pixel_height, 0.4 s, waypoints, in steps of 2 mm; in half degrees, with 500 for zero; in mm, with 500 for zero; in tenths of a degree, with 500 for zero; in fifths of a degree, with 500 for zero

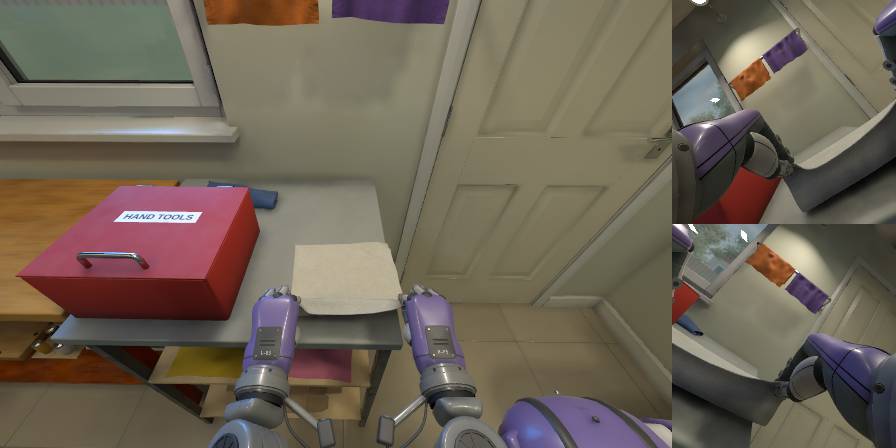R 126 409 246, 1 65 76, 0 -76 65, 0, tips 16 41 125, 21 52 126, 4 48 125, -12 47 122. L -76 407 244, 0 65 76, 0 76 -65, 0, tips 14 -38 126, 21 -48 125, 4 -48 126, -13 -47 122. Base. Head 0 42. Camera 1343, 0 67 74, 100 0 0

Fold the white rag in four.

R402274478472500501500t501521491i498485494m501495497r500499500 L294275478471500500500t503477492i499512496m501507497 B500500500
